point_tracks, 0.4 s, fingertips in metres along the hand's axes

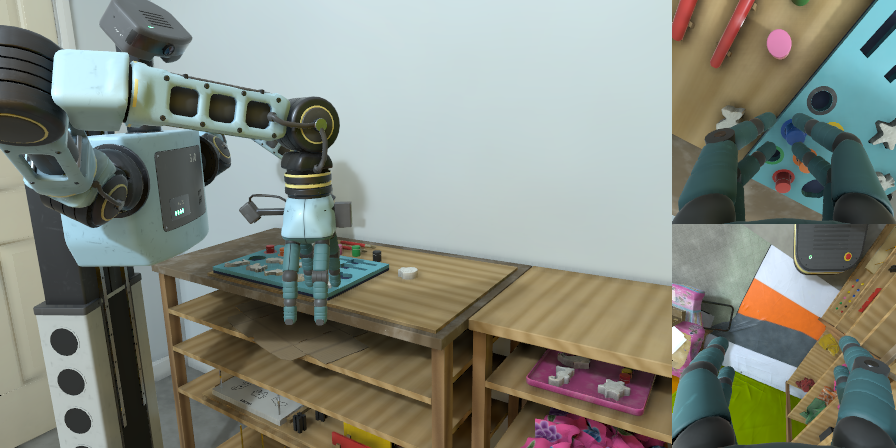R -28 93 681, 4 97 22, 13 -22 97, 112, tips 19 -66 131, 19 66 131, -19 66 131, -19 -66 131. L -88 36 1574, 4 98 22, -1 22 -98, 16, tips 18 16 131, 19 -16 131, -19 -17 131, -19 17 131. Base. Camera 452, -4 -97 -22
0: (308.7, 204.1, 0.654)
1: (304.2, 312.8, 0.617)
2: (321.7, 277.0, 0.744)
3 thumb: (0.019, -0.066, 0.131)
4 index: (0.019, 0.066, 0.131)
5 middle: (-0.019, 0.066, 0.131)
6 ring: (-0.019, -0.066, 0.131)
10: (304.1, 196.2, 1.548)
11: (306.0, 236.3, 1.556)
12: (306.8, 233.5, 1.591)
13 thumb: (0.018, 0.016, 0.131)
14 index: (0.019, -0.016, 0.131)
15 middle: (-0.019, -0.017, 0.131)
16 ring: (-0.019, 0.017, 0.131)
base: (0.000, 0.000, 0.000)

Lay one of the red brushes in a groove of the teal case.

0: (309.6, 203.9, 0.655)
1: (305.0, 312.4, 0.618)
2: (322.3, 276.7, 0.745)
10: (329.8, 193.1, 1.606)
11: (328.9, 231.7, 1.618)
12: (334.8, 229.1, 1.648)
14 index: (0.019, -0.015, 0.131)
15 middle: (-0.019, -0.016, 0.131)
